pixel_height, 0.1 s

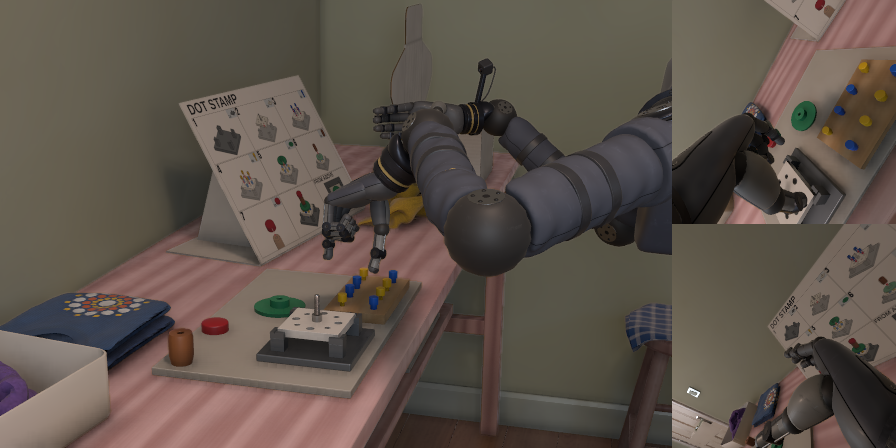R 130 302 1879, -53 -6 -85, -85 3 53, 96, tips 15 -12 123, 21 106 124, 4 106 125, -13 107 122, -28 104 102. L 19 435 1410, -17 97 -16, 78 4 -62, 47, tips 15 -4 124, 15 -88 125, 6 -44 75, -10 -41 66, -22 -39 60. Base. Camera 562, 0 26 96, 100 0 0

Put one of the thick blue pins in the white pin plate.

R405115260 L362260111493516504484t500488500i500512500m500500500l500500500 B500500500
